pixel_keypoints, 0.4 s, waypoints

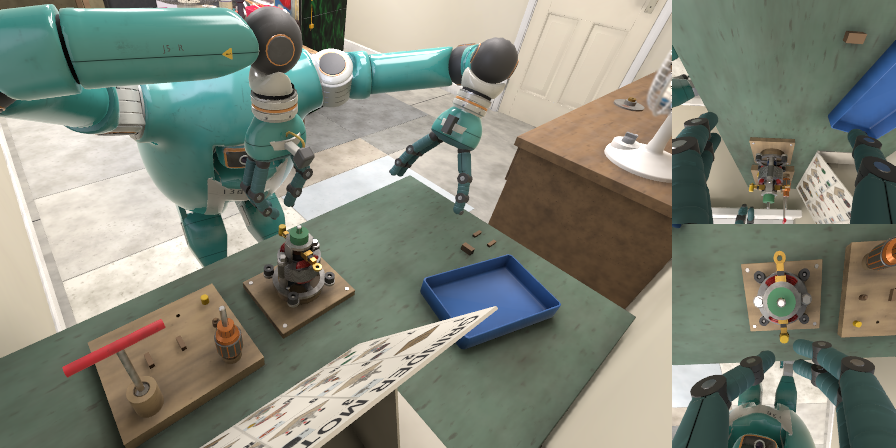R -88 -34 592, -6 76 65, -78 38 -51, 17, tips 0 -18 145, 12 17 147, -12 16 146. L 172 -71 710, -38 85 36, 63 53 -57, 126, tips 0 75 145, 12 -74 147, -12 -74 147. Base. Camera 526, 7 -76 -65

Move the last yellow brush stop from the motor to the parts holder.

R442402554455490549433504546t500499500i500500500m500500500 L621353500 B500500500
